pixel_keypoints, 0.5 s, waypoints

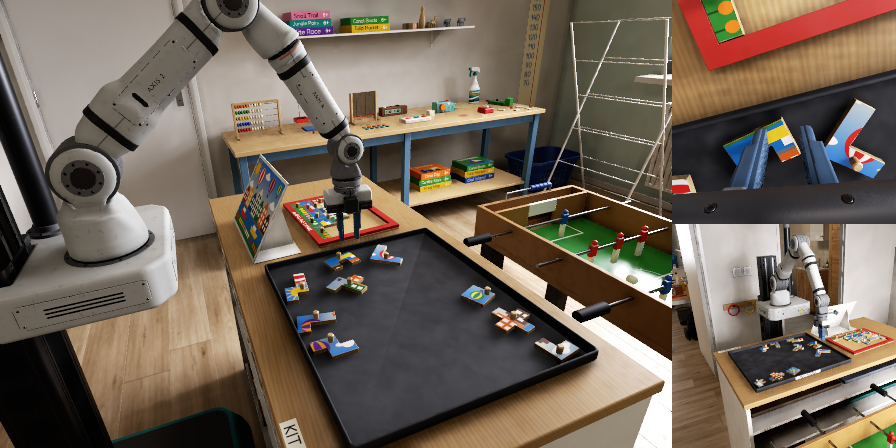R 33 26 1052, 5 90 43, 98 -13 16, 28. Base. Camera 536, -5 -90 -42

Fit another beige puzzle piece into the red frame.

R499461478492531479511527478 B500500500
